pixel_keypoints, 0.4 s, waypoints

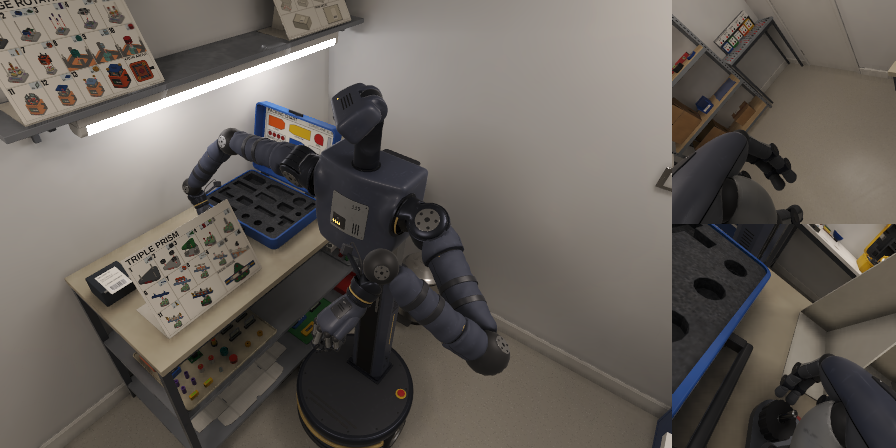R -486 44 1749, -3 78 63, 72 45 -52, 47, tips 15 16 125, 24 78 126, 7 78 126, -10 40 66, -21 39 59. L -10 260 950, -2 77 64, 86 -32 40, 21, tips 15 -29 125, 24 -65 125, 7 -65 125, -10 -41 66, -21 -39 60. Base. Camera 1192, 2 -77 -64

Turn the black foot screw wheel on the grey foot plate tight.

R378480499375515488389514511t500505500i500494500m500494500r500500500l501500499 L495620500503665501486678498t500500500i500500500m500500500l499500499 B500500500
